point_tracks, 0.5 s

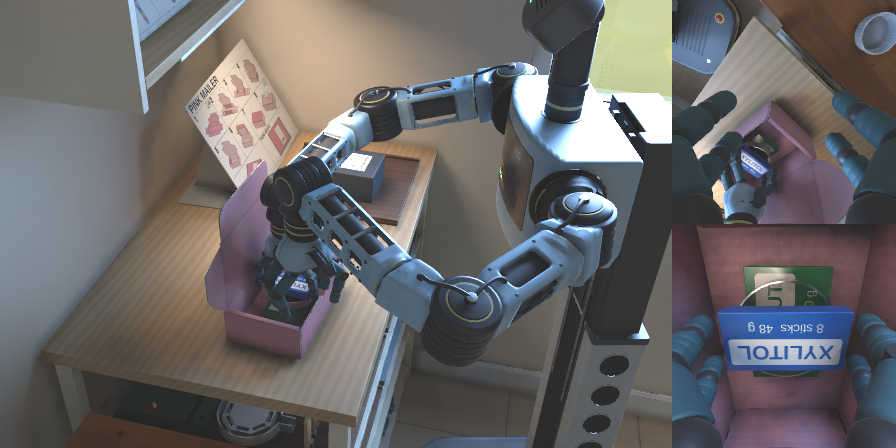R -93 117 1574, 1 78 63, 94 21 -27, 105, tips 18 -60 131, 19 61 131, -19 61 131, -19 -59 131. L -49 120 1265, -1 81 59, -89 27 -38, 69, tips 19 43 129, 19 -43 129, -19 -43 129, -19 43 129. Base. Camera 1062, 1 -82 -58
0: (285.8, 235.4, 1.499)
1: (260.3, 274.2, 1.591)
2: (317.8, 288.3, 1.557)
3: (0.018, -0.060, 0.131)
4: (0.019, 0.061, 0.131)
5: (-0.019, 0.061, 0.131)
6: (-0.019, -0.059, 0.131)
10: (303.2, 237.9, 1.195)
11: (279.3, 305.5, 1.248)
12: (329.1, 288.9, 1.282)
13: (0.019, 0.043, 0.129)
14: (0.019, -0.043, 0.129)
15: (-0.019, -0.043, 0.129)
16: (-0.019, 0.043, 0.129)
base: (0.000, 0.000, 0.000)

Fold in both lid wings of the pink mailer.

0: (286.9, 218.6, 1.476)
1: (260.8, 258.8, 1.569)
2: (319.7, 272.9, 1.535)
3: (0.018, -0.062, 0.131)
4: (0.019, 0.062, 0.131)
6: (-0.019, -0.061, 0.131)
10: (303.2, 237.8, 1.195)
11: (279.3, 305.4, 1.248)
12: (329.1, 288.8, 1.282)
16: (-0.019, 0.044, 0.129)
